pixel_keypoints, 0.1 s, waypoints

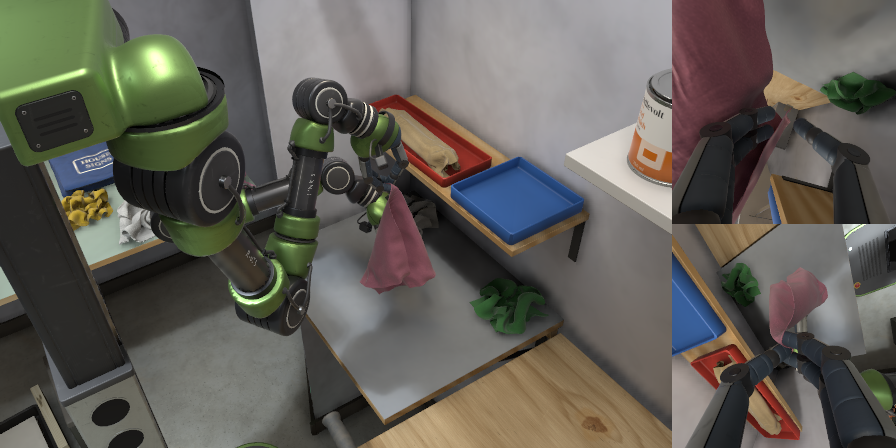R 100 -81 1215, 27 65 71, -94 33 6, 0, tips 0 0 144, 12 5 146, -12 4 146. L 161 66 1364, 49 84 -23, 73 -25 63, 20, tips 0 19 146, 12 -18 147, -12 -19 147. Base. Camera 1997, -7 -76 -64

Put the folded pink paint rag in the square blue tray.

R537363499557432500547437500t500519488i500483491m500484492 L546474500578541498569547503t500495500i500506500m500505500 B500500500
